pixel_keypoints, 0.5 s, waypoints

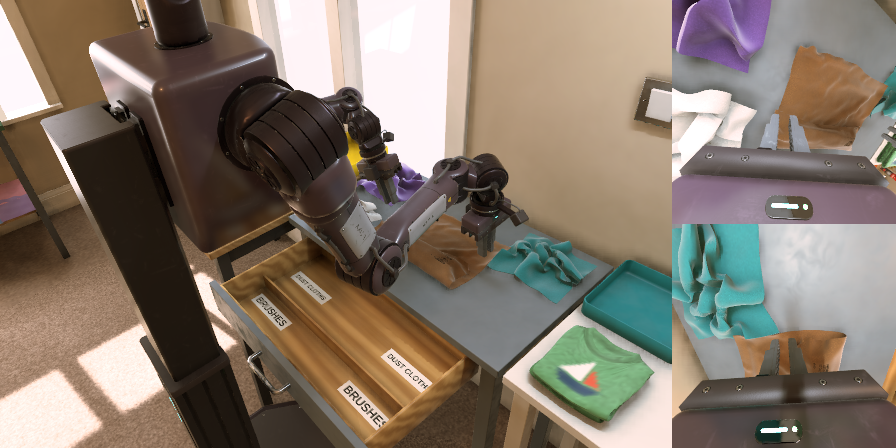R 343 56 1115, 18 75 64, -77 51 -38, 12. L 148 -69 1316, 37 86 37, 70 0 -71, 14. Base. Camera 1613, -10 -80 -59

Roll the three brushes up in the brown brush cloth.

R650475503653529503644540503 L540401503559460503550461503 B541499501
